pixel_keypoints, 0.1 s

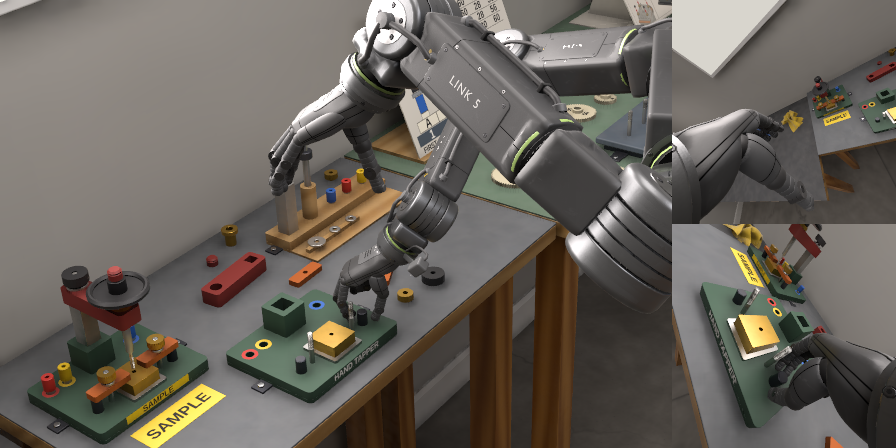R 41 137 1707, 4 86 51, -99 -3 14, 23, tips 13 22 105, 21 57 105, 6 57 105, -8 35 48, -18 34 44. L -5 -44 1155, 7 86 50, 96 7 -26, 81, tips 13 10 103, 18 -89 104, 3 -90 105, -11 -90 102, -24 -88 86. Base. Camera 1010, -7 -86 -50

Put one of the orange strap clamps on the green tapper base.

R524531500542632499511630500t500499500i499501500m500501500r500499504l501499505 L485274500 B500500500
